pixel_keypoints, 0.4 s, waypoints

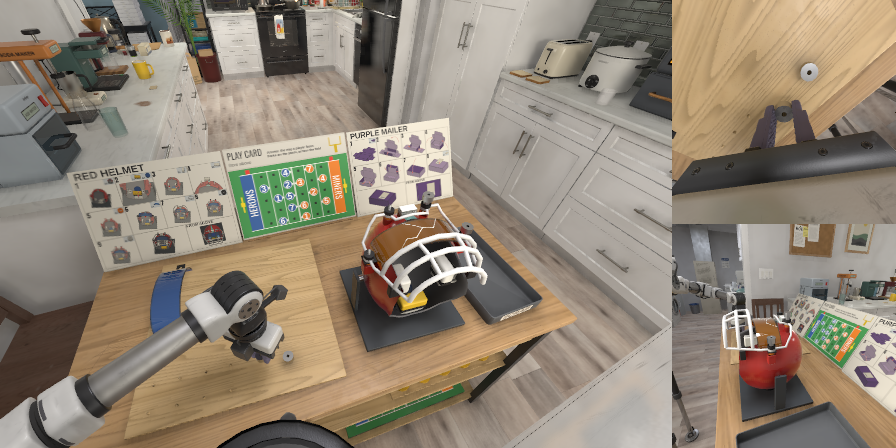R -162 282 615, -1 74 68, 93 25 -26, 22. Base. Head -25 43. Camera 700, 0 -73 -68

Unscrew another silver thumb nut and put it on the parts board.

R419669552424702541432707551 B500500500 E499500
